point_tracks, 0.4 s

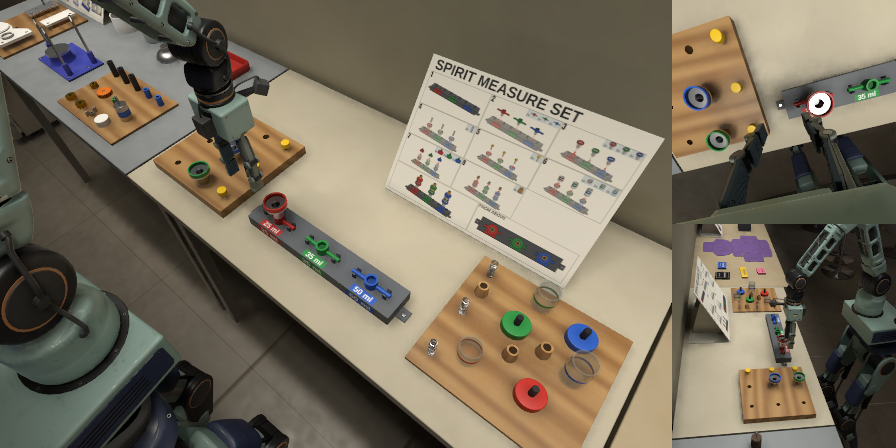R -187 -102 864, 7 62 78, 75 49 -45, 63. Base. Camera 1587, -6 -62 -78
0: (225.8, 124.8, 0.770)
1: (229.0, 163.5, 0.883)
2: (255.7, 181.4, 0.845)
base: (0.000, 0.000, 0.000)

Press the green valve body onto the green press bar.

0: (190.8, 111.5, 0.811)
1: (197.9, 150.1, 0.924)
2: (222.1, 166.6, 0.887)
